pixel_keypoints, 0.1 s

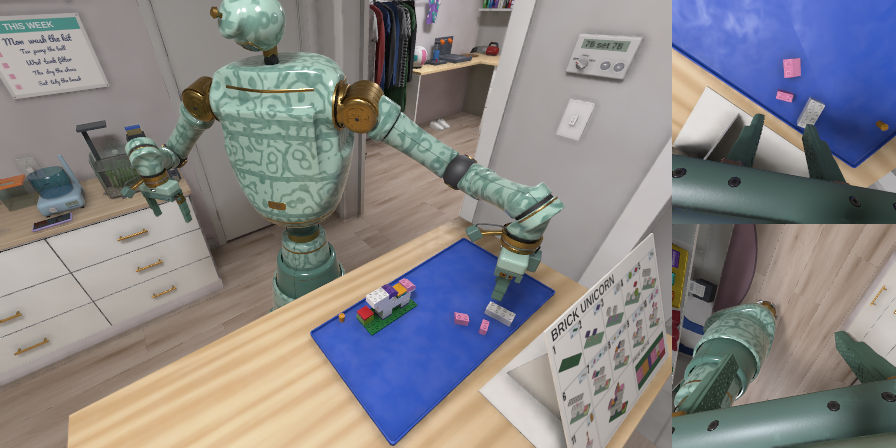R -520 -29 970, 4 79 62, -95 -17 27, 110. L 361 138 673, 3 81 59, 52 -52 68, 44. Base. Camera 686, -3 -80 -60

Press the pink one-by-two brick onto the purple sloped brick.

R322436500 L672560550659602543653630548 B500500500
